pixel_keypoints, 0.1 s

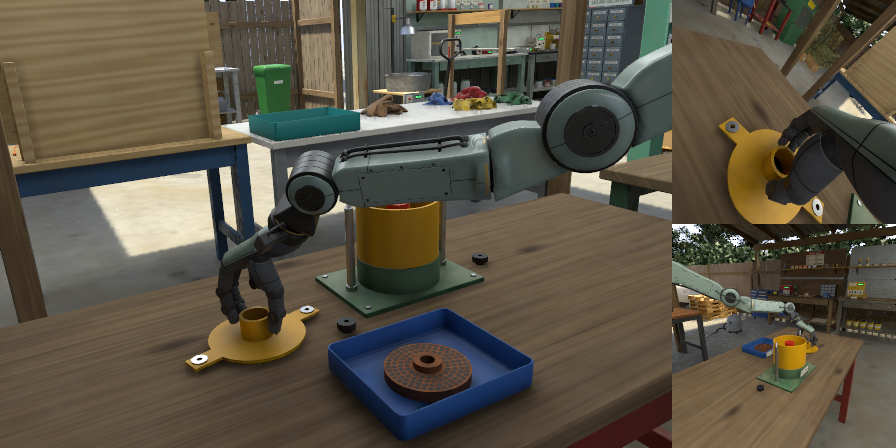R -128 148 889, 5 95 32, -81 -15 57, 58, tips 20 17 149, 31 95 150, 8 93 150, -14 48 79. Camera 459, -4 -95 -32

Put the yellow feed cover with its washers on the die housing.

R412534501435647504403630499t500504500i500495500m500495500r500500500
